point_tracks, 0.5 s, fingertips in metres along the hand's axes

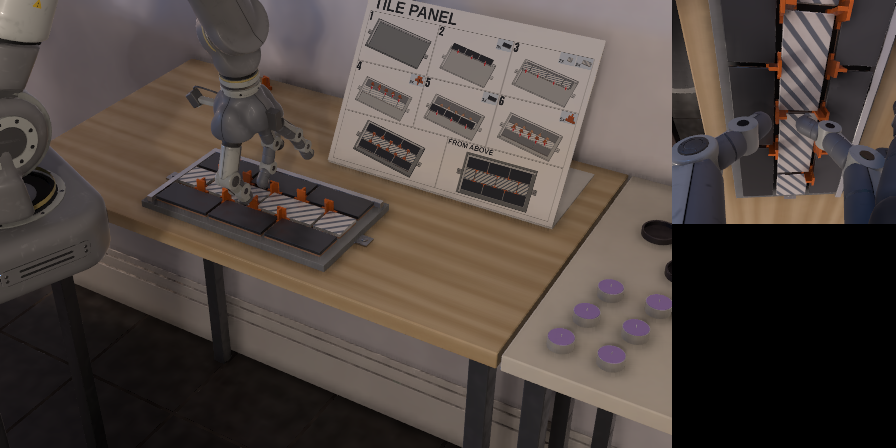R -131 -65 1610, 6 79 61, 53 -55 65, 25, tips 0 -25 175, 30 112 167, 0 23 177, -30 111 167. Base. Camera 906, -2 -83 -56
0: (244.1, 118.6, 1.536)
1: (244.6, 189.8, 1.595)
2: (260.8, 175.3, 1.624)
3 thumb: (0.000, -0.025, 0.175)
4 index: (0.030, 0.112, 0.167)
5 middle: (0.000, 0.023, 0.177)
6 ring: (-0.030, 0.111, 0.167)
base: (0.000, 0.000, 0.000)

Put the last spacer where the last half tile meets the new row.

0: (242.8, 98.8, 1.518)
1: (242.7, 172.1, 1.576)
2: (260.2, 156.7, 1.607)
3 thumb: (0.000, -0.026, 0.176)
4 index: (0.030, 0.124, 0.157)
5 middle: (0.000, 0.024, 0.178)
6 ring: (-0.030, 0.124, 0.158)
